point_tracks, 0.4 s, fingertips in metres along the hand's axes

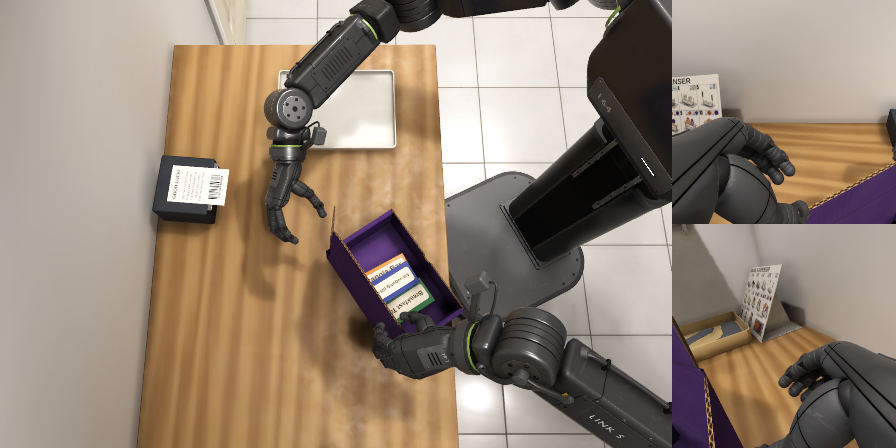R -52 2 912, 53 73 44, -72 66 -23, 56, tips 13 5 105, 17 74 106, 3 74 105, -10 74 102, -23 76 91. L 82 140 727, -25 -20 95, 86 -49 12, 24, tips 13 -22 104, 18 -58 105, 3 -59 105, -11 -61 102, -23 -62 92. Base. Camera 1056, 0 -26 -96
0: (265.6, 171.2, 0.859)
1: (321.3, 210.0, 0.920)
2: (289.7, 238.4, 0.903)
3 thumb: (0.013, 0.005, 0.105)
4 index: (0.017, 0.074, 0.106)
5 middle: (0.003, 0.074, 0.105)
6 ring: (-0.010, 0.074, 0.102)
7 little: (-0.023, 0.076, 0.091)
10: (429.6, 361.3, 0.613)
11: (406.9, 314.9, 0.729)
12: (380.4, 330.8, 0.724)
13 thumb: (0.013, -0.022, 0.104)
14 index: (0.018, -0.058, 0.105)
15 middle: (0.003, -0.059, 0.105)
16 ring: (-0.011, -0.061, 0.102)
17 little: (-0.023, -0.062, 0.092)
base: (0.000, 0.000, 0.000)

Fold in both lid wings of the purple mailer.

0: (266.5, 171.1, 0.858)
1: (322.1, 209.8, 0.920)
2: (290.5, 238.3, 0.902)
7 little: (-0.023, 0.076, 0.092)
10: (425.9, 353.9, 0.613)
11: (405.3, 308.3, 0.730)
12: (376.1, 325.8, 0.724)
13 thumb: (0.013, -0.019, 0.104)
14 index: (0.018, -0.060, 0.105)
17 little: (-0.023, -0.061, 0.092)
